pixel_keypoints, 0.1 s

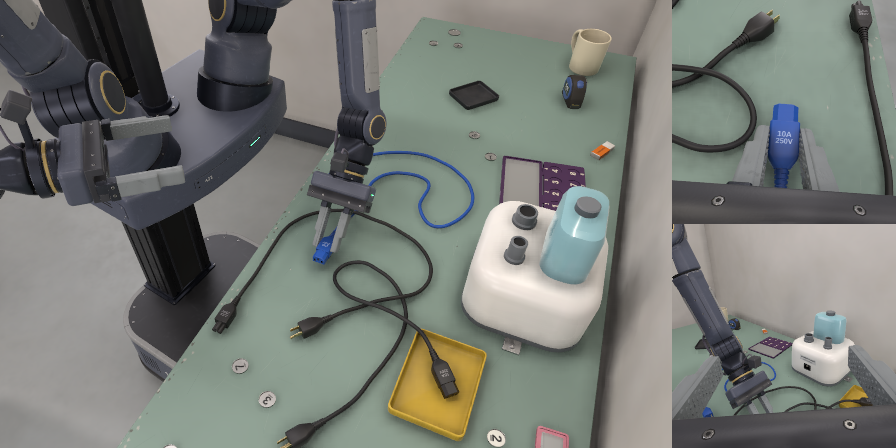R -211 -94 677, 94 -20 28, 34 63 -70, 110. L -17 34 988, -28 96 7, -91 -29 29, 25. Camera 782, -1 -68 -73

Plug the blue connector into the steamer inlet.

R229411500326348500338430500 L507421489489517482500520491
